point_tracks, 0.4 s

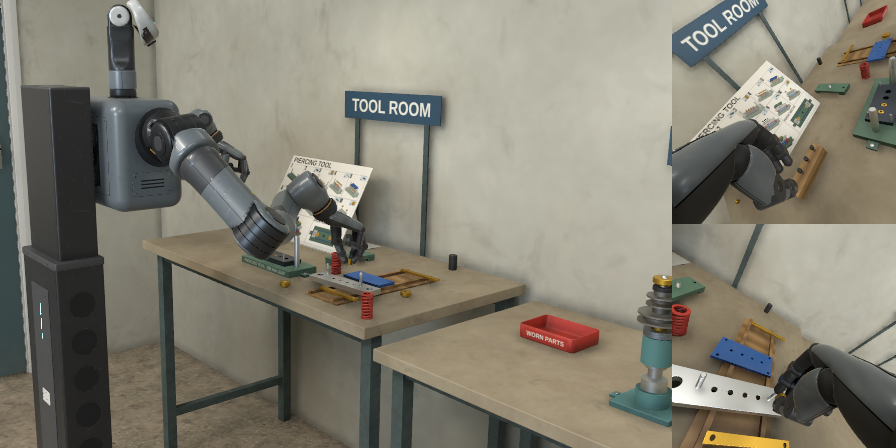R 32 85 1997, 6 97 23, 94 -13 32, 4, tips 17 37 124, 24 57 125, 6 57 124, -13 42 56. L -329 -136 2512, -2 98 20, -98 3 -20, 18, tips 17 -30 123, 25 -64 125, 6 -64 125, -13 -40 66. Base. Camera 1393, 1 -98 -20
0: (344.9, 210.5, 1.969)
1: (343.1, 257.0, 1.993)
2: (351.7, 255.7, 2.000)
3: (0.017, 0.037, 0.124)
4: (0.024, 0.057, 0.125)
5: (0.006, 0.057, 0.124)
6: (-0.013, 0.042, 0.056)
10: (232.4, 143.2, 2.488)
11: (226.8, 180.6, 2.508)
12: (238.7, 180.5, 2.516)
13: (0.017, -0.030, 0.123)
14: (0.025, -0.064, 0.125)
15: (0.006, -0.064, 0.125)
16: (-0.013, -0.040, 0.066)
base: (0.000, 0.000, 0.000)

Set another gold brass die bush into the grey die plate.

0: (323.7, 194.4, 2.044)
1: (322.7, 239.4, 2.068)
2: (329.4, 238.1, 2.077)
3: (0.018, 0.045, 0.121)
4: (0.024, 0.053, 0.123)
5: (0.006, 0.055, 0.123)
6: (-0.013, 0.043, 0.056)
10: (232.3, 143.3, 2.488)
11: (226.9, 180.7, 2.508)
12: (238.6, 180.6, 2.516)
14: (0.025, -0.063, 0.125)
